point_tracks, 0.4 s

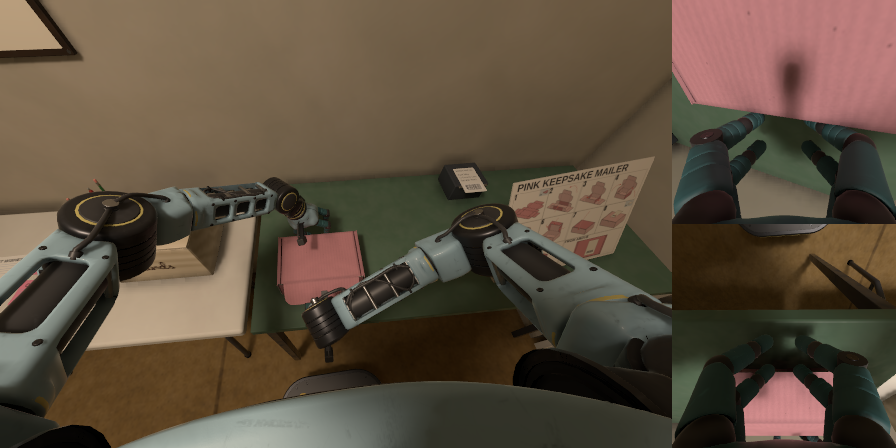R -24 229 656, -3 26 97, -100 8 -5, 22, tips 19 -19 131, 19 19 131, -19 18 131, -19 -19 131. L -59 9 768, 32 34 89, -94 21 26, 40, tips 18 28 131, 19 -28 131, -19 -28 131, -19 28 131. Base. Head -8 55. Camera 703, 0 -57 -82
0: (325.3, 314.9, 0.540)
1: (333.7, 309.7, 0.657)
2: (317.8, 311.3, 0.654)
3: (0.019, -0.019, 0.131)
4: (0.019, 0.019, 0.131)
5: (-0.019, 0.018, 0.131)
6: (-0.019, -0.019, 0.131)
10: (298.3, 211.1, 0.662)
11: (306.8, 228.0, 0.776)
12: (324.8, 224.1, 0.760)
13: (0.018, 0.028, 0.131)
14: (0.019, -0.028, 0.131)
15: (-0.019, -0.028, 0.131)
16: (-0.019, 0.028, 0.131)
base: (0.000, 0.000, 0.000)
head: (-0.137, 0.960)

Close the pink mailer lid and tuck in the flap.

0: (324.4, 301.6, 0.525)
1: (333.1, 298.9, 0.642)
2: (316.9, 300.4, 0.640)
5: (-0.019, 0.020, 0.132)
6: (-0.019, -0.019, 0.132)
10: (298.3, 211.2, 0.662)
11: (306.8, 228.1, 0.776)
12: (325.0, 224.0, 0.760)
13: (0.018, 0.028, 0.130)
14: (0.019, -0.029, 0.131)
15: (-0.019, -0.029, 0.131)
16: (-0.019, 0.029, 0.131)
head: (-0.136, 0.960)
